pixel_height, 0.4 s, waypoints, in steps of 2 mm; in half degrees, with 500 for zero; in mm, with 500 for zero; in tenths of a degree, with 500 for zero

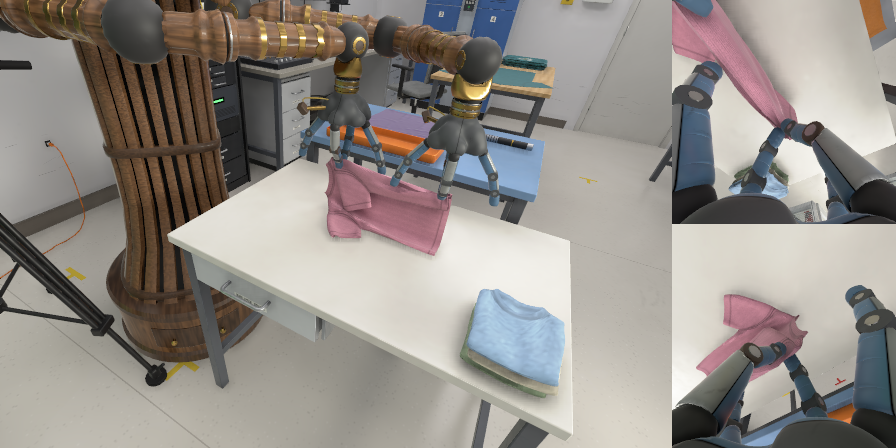R 37 381 853, 0 100 0, 40 0 92, 0, tips 0 -9 180, 115 0 177, 0 11 179, -115 0 177. L 279 380 714, 0 100 0, 31 0 95, 0, tips 0 7 180, 115 0 177, 0 -11 180, -115 0 177. Base. Camera 1231, 4 57 82, 100 -6 0

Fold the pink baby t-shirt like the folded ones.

R342161421500500500500t500528480i500500500m500461470r500500500 L442191421500501499500t500470479i500500500m499539470r500500500 B500500500
